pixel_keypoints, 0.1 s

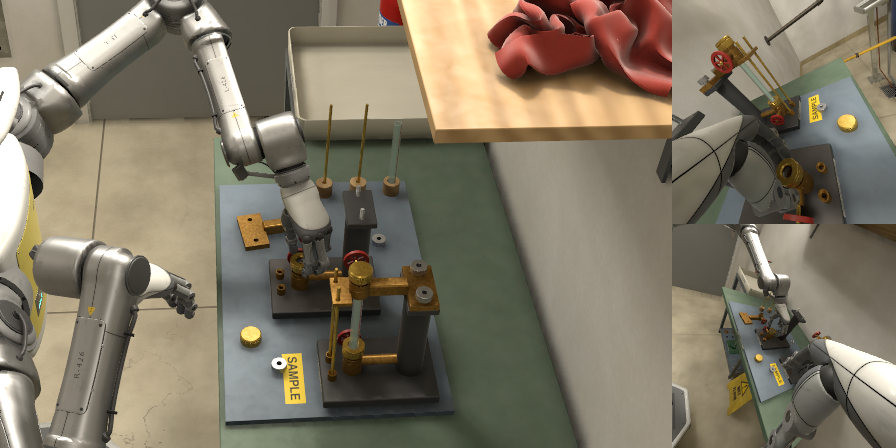R -279 145 1543, -5 73 68, 70 -46 55, 104, tips 9 -10 133, 25 112 135, 7 113 135, -11 113 131. L -63 64 1939, -6 72 69, -55 -60 58, 43, tips 14 -21 134, 26 -81 135, 6 -80 135, -11 -44 71. Base. Camera 1472, 5 -73 -68

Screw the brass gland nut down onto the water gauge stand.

R302561500t500500500i500500500 L465480500450540497477564502t500500500i500501500r500500499 B500500500
